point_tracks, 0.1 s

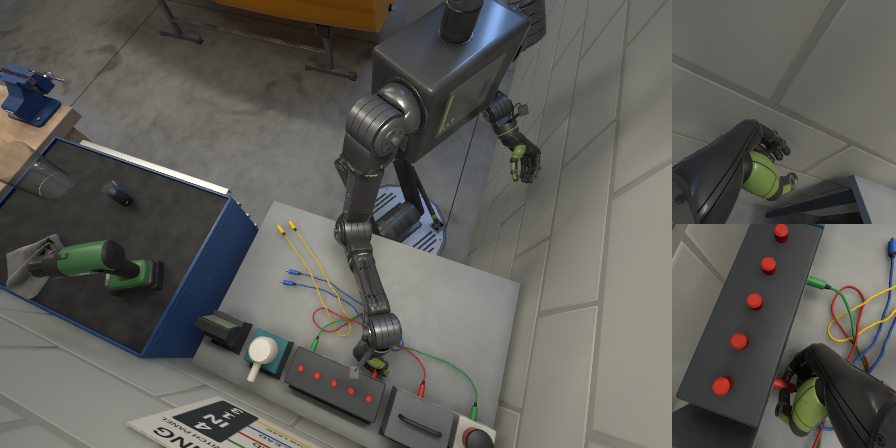R 109 390 831, 43 81 41, -65 -4 76, 1, tips 15 35 106, 19 57 108, 6 45 63, -10 44 56, -22 42 51. L 568 -140 962, -10 99 8, -99 -9 -8, 27, tips 15 -26 124, 21 -68 126, 4 -68 126, -12 -68 122, -28 -71 109. Base. Camera 954, -7 -38 -92
0: (358.3, 341.5, 0.782)
1: (379.6, 373.1, 0.823)
2: (373.6, 369.9, 0.839)
3: (0.015, 0.035, 0.106)
4: (0.019, 0.057, 0.108)
5: (0.006, 0.045, 0.063)
6: (-0.010, 0.044, 0.056)
7: (-0.022, 0.042, 0.051)
10: (527.8, 136.9, 0.952)
11: (514.6, 176.1, 0.960)
12: (529.1, 177.7, 0.964)
13: (0.015, -0.026, 0.124)
14: (0.021, -0.068, 0.126)
15: (0.004, -0.068, 0.126)
16: (-0.012, -0.068, 0.122)
17: (-0.028, -0.071, 0.109)
base: (0.000, 0.000, 0.000)

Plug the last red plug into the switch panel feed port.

0: (358.7, 341.5, 0.782)
1: (379.9, 373.1, 0.822)
2: (374.2, 370.2, 0.838)
3: (0.020, 0.054, 0.094)
4: (0.022, 0.038, 0.095)
5: (0.007, 0.044, 0.062)
6: (-0.011, 0.044, 0.056)
10: (527.7, 137.2, 0.952)
11: (514.5, 176.5, 0.959)
12: (529.1, 178.1, 0.963)
14: (0.021, -0.069, 0.125)
15: (0.004, -0.067, 0.125)
17: (-0.027, -0.070, 0.109)
